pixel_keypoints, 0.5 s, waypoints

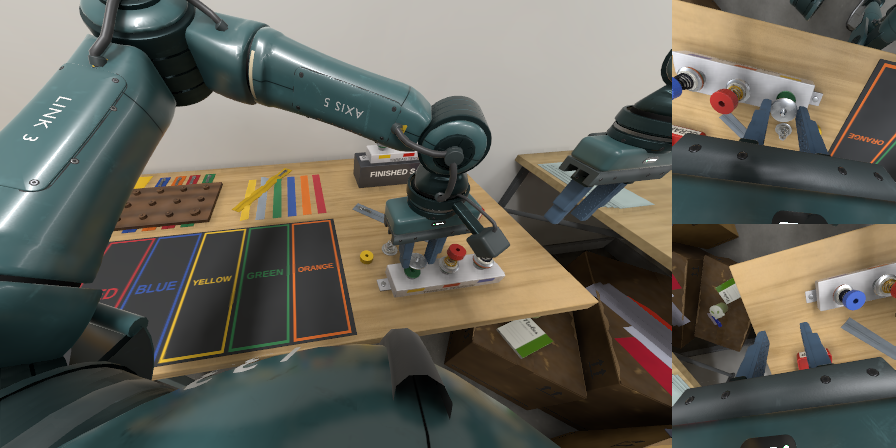R 377 -18 362, 1 72 70, -99 11 -10, 41. L 137 56 375, 10 69 71, -99 16 -2, 33. Base. Head 15 45. Camera 384, 0 -71 -71

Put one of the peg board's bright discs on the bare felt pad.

R800374500 L595473516573553513584551512 B500500500
